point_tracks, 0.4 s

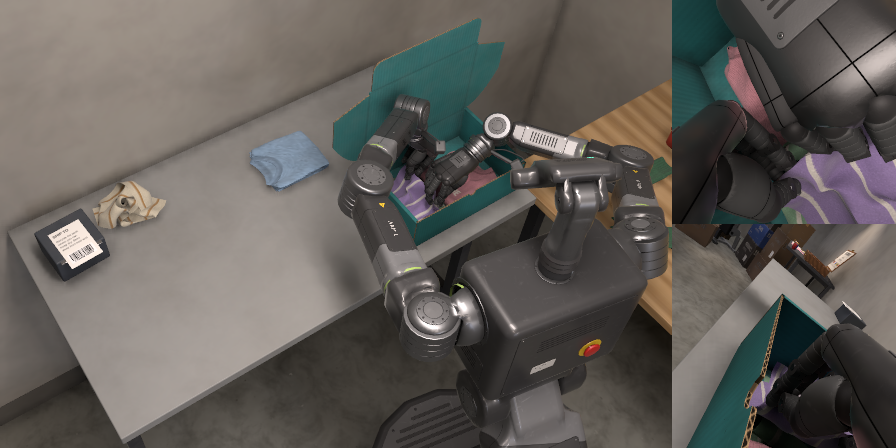R 245 -53 1928, -35 72 60, -74 18 -65, 0, tips 11 48 121, 21 43 123, 3 55 128, -13 47 122, -27 49 110. L 188 -120 1976, -34 72 60, -74 18 -64, 0, tips 14 -35 124, 21 -49 125, 3 -48 125, -13 -47 122, -28 -49 109. Base. Camera 1560, 3 -60 -80
0: (458.9, 162.7, 1.856)
1: (439.7, 200.3, 1.934)
2: (434.3, 201.7, 1.921)
3: (0.011, 0.048, 0.121)
4: (0.021, 0.043, 0.123)
5: (0.003, 0.055, 0.128)
6: (-0.013, 0.047, 0.122)
7: (-0.027, 0.049, 0.110)
10: (431.6, 135.9, 1.904)
11: (408.5, 174.8, 1.970)
12: (414.0, 173.7, 1.982)
13: (0.014, -0.035, 0.124)
14: (0.021, -0.049, 0.125)
15: (0.003, -0.048, 0.125)
16: (-0.013, -0.047, 0.122)
17: (-0.028, -0.049, 0.109)
base: (0.000, 0.000, 0.000)

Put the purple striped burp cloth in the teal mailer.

0: (459.4, 162.5, 1.857)
1: (440.6, 200.0, 1.936)
2: (435.1, 201.4, 1.923)
3: (0.022, 0.080, 0.099)
4: (0.017, 0.023, 0.111)
5: (0.005, 0.035, 0.118)
10: (432.2, 135.5, 1.904)
11: (409.4, 174.2, 1.971)
12: (414.9, 173.0, 1.984)
13: (0.021, -0.080, 0.098)
14: (0.018, -0.023, 0.110)
15: (0.006, -0.035, 0.118)
